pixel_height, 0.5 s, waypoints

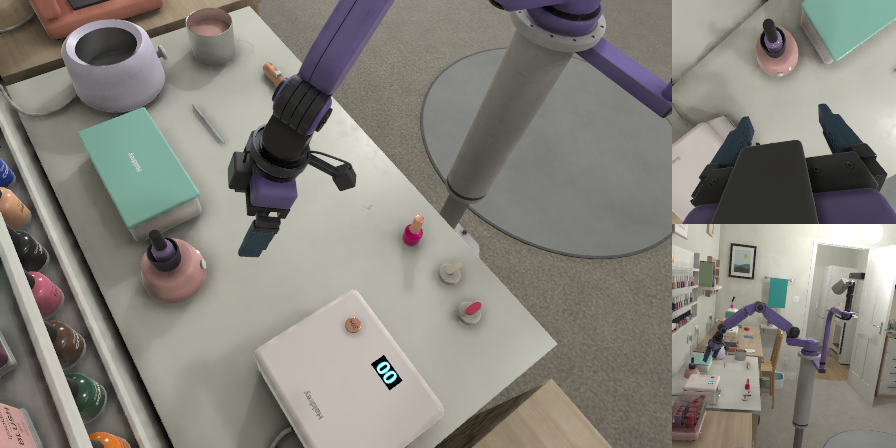R -82 542 333, -34 94 -5, -16 0 99, 94. Camera 695, 6 86 51, 100 -7 0

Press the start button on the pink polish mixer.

done
